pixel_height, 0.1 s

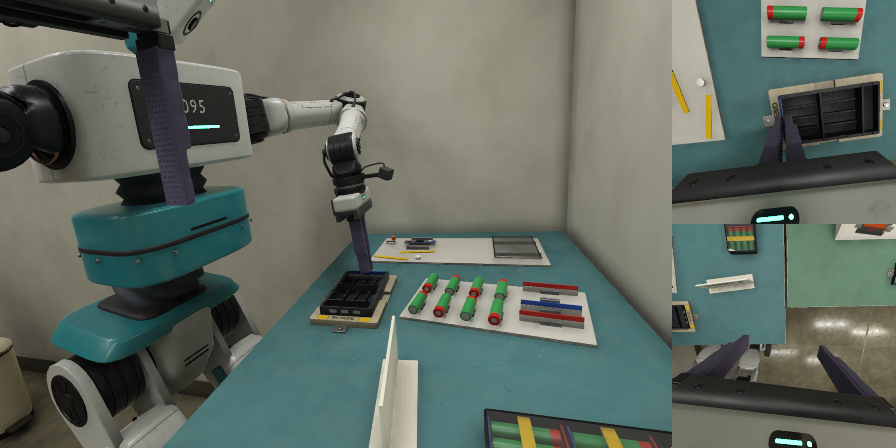R -166 31 247, 0 100 0, -46 0 -89, 128. L 37 287 786, 10 99 -4, -31 -1 -95, 6. Base. Camera 329, -2 23 97, 99 10 0

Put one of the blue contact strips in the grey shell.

R093207297 L365265042500500500507 B500500500
